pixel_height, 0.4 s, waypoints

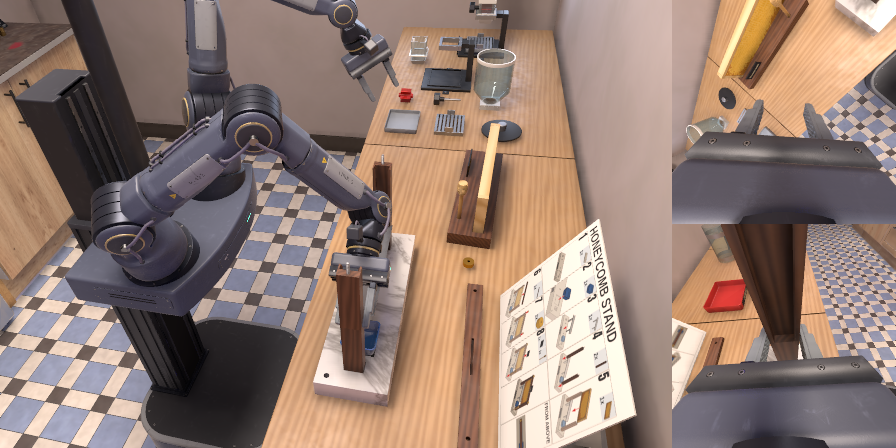R -20 792 623, -20 48 -86, -97 0 22, 40. L 78 642 1230, 41 91 -1, -87 39 -29, 58. Base. Camera 981, -4 66 75, 100 6 0

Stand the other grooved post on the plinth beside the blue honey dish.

R352325171501500500492 L382088338500500500500 B500500500
